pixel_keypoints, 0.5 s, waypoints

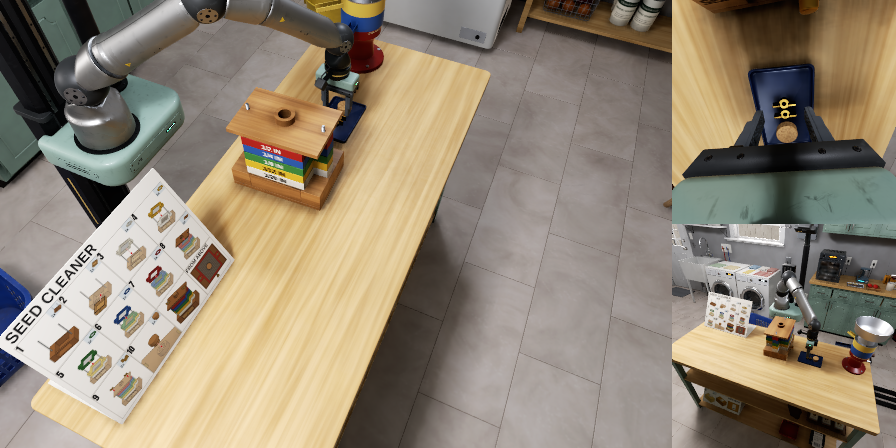R 2 -332 1430, -2 57 82, -91 -35 22, 58. Base. Camera 1052, 1 -57 -82

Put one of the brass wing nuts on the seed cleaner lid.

R501293528512347526487336526 B500500500
